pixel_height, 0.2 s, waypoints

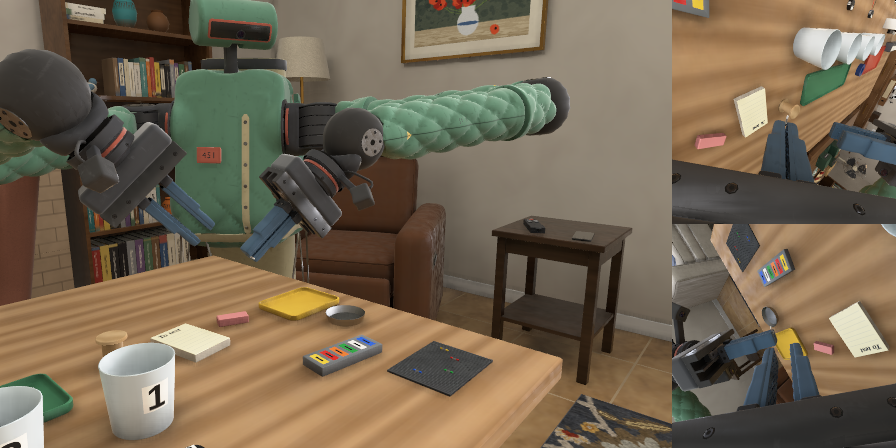R -168 125 584, 59 72 37, -65 69 -31, 15. L -107 162 627, -63 65 -41, -51 -75 -41, 1. Camera 297, 0 20 98, 100 0 0

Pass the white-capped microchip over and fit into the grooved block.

R211239158504491485500 L245249133493505507502
